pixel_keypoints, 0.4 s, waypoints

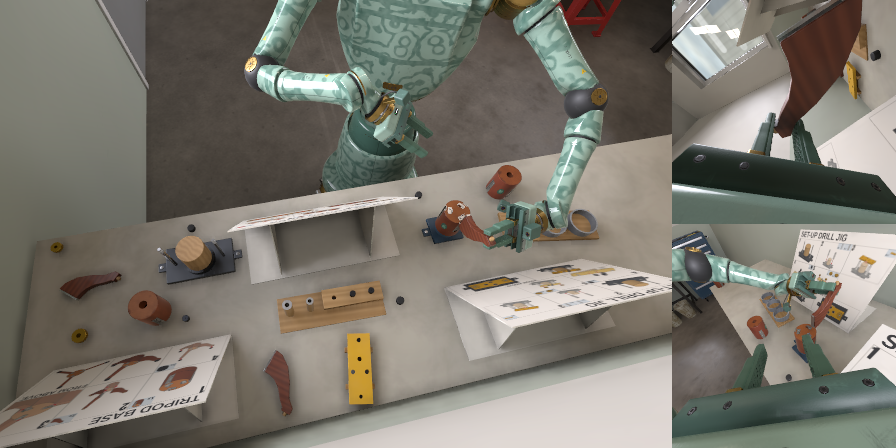R 207 -191 853, 81 46 35, -31 86 -41, 50. L 359 33 844, -89 28 -36, 12 90 41, 25. Base. Camera 966, 4 -42 -91

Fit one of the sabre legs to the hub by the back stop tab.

R548334500589361500583395500 L684504520648530515649519527 B500500500
